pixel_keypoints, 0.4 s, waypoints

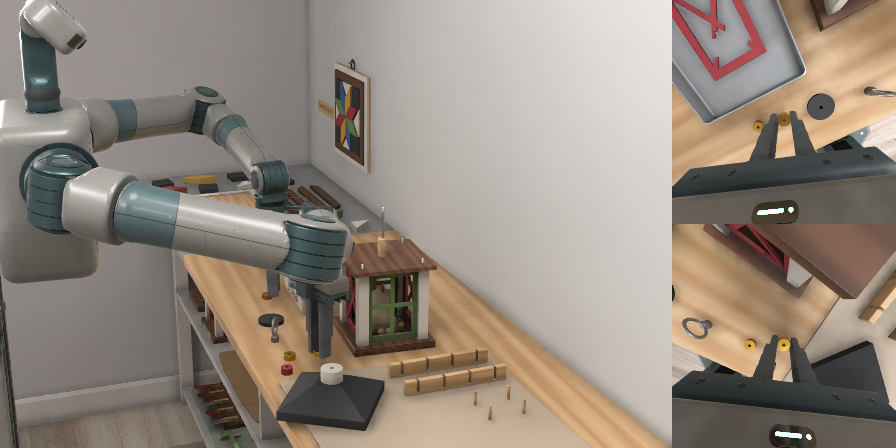R -32 247 2054, 1 95 32, 65 24 -73, 22. L -140 145 2336, 1 95 31, -4 31 -95, 23. Base. Camera 918, -1 -95 -31

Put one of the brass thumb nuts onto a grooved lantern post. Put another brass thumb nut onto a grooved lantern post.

R487506485483591480492595489 L473437472474517477472513468 B500500500
